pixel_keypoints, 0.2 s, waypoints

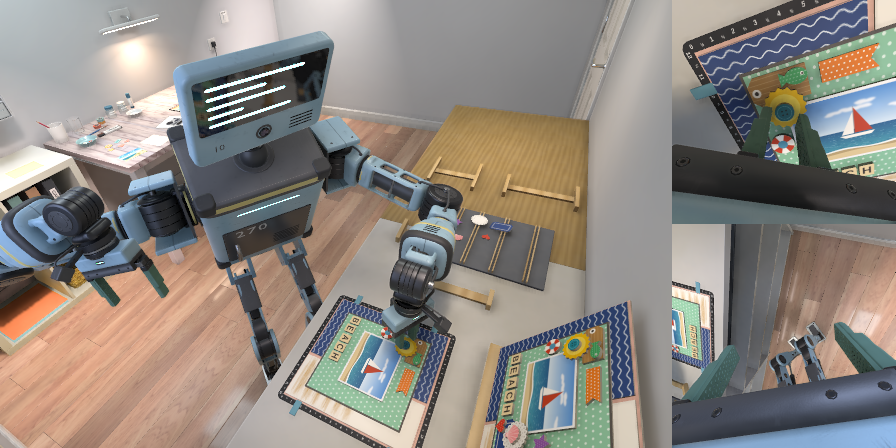R -413 148 772, 28 82 50, -96 20 21, 110. L 165 271 878, 7 77 63, -85 38 -37, 28. Base. Camera 819, -7 -77 -63

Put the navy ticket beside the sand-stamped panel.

R268537500 L577599492562661487586638498 B500500500
